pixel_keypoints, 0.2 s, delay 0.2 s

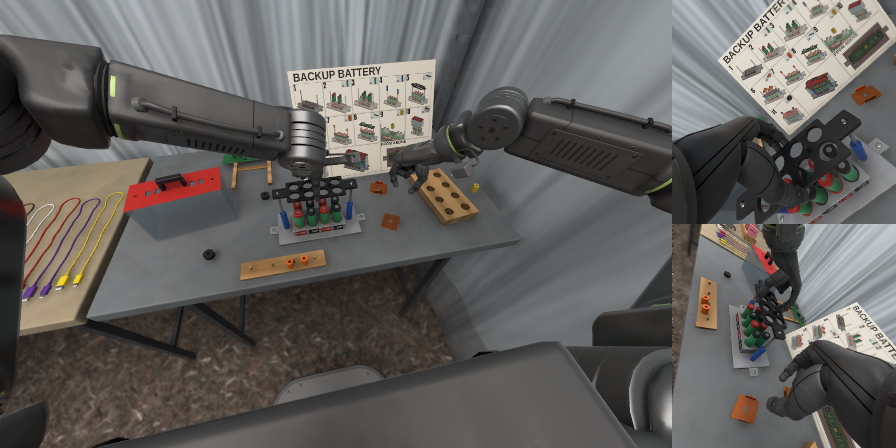R 148 -83 506, 0 60 80, -83 -45 34, 14, tips 13 21 105, 13 57 105, 6 37 62, -8 34 55, -18 32 50. L -48 -86 527, 3 61 80, 18 78 -60, 55, tips 13 -4 105, 20 -72 106, 6 -72 105, -9 -35 47, -18 -35 43. Base. Camera 508, 0 -61 -80

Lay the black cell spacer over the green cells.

R582368500572446502560439498t500500500i500500500m500500500r500500501l500500500 L473399572481475570478448549t501481499i500508500m500509498r500500500l500500500 B500500500
